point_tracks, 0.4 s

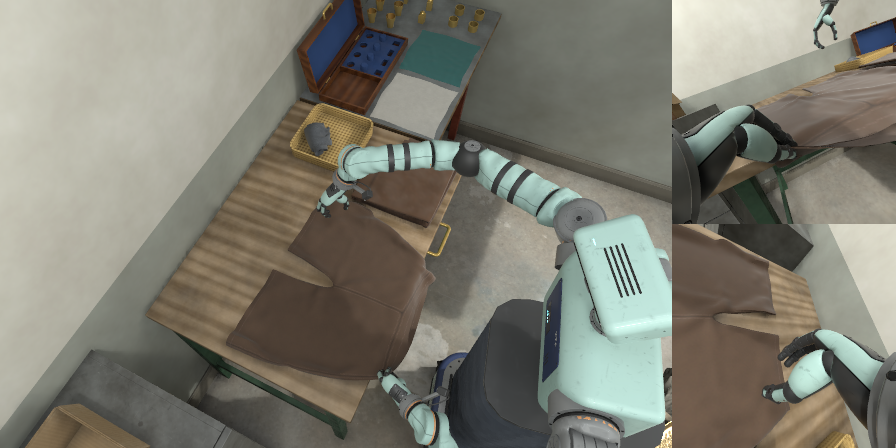R 2 -39 1390, 22 44 87, -94 34 7, 39, tips 13 13 105, 18 65 105, 3 65 105. L 143 398 1298, -3 -11 99, 85 52 8, 0, tips 11 -34 105, 18 -41 105, 3 -43 106. Base. Camera 2148, -5 -50 -86
0: (325.7, 188.3, 1.285)
1: (345.3, 205.9, 1.388)
2: (326.0, 212.9, 1.392)
3: (0.013, 0.013, 0.105)
4: (0.018, 0.065, 0.105)
5: (0.003, 0.065, 0.105)
10: (395.1, 391.3, 1.178)
11: (391.4, 372.7, 1.298)
12: (385.2, 369.0, 1.297)
13: (0.011, -0.034, 0.105)
14: (0.018, -0.041, 0.105)
15: (0.003, -0.043, 0.106)
base: (0.000, 0.000, 0.000)

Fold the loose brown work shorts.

0: (325.8, 188.3, 1.285)
1: (345.3, 205.9, 1.387)
2: (326.2, 212.9, 1.391)
5: (0.004, 0.065, 0.105)
10: (394.7, 383.2, 1.188)
11: (393.1, 365.5, 1.308)
12: (387.1, 361.4, 1.307)
13: (0.018, -0.070, 0.085)
14: (0.014, -0.018, 0.092)
15: (0.004, -0.029, 0.098)
base: (0.006, -0.009, 0.071)
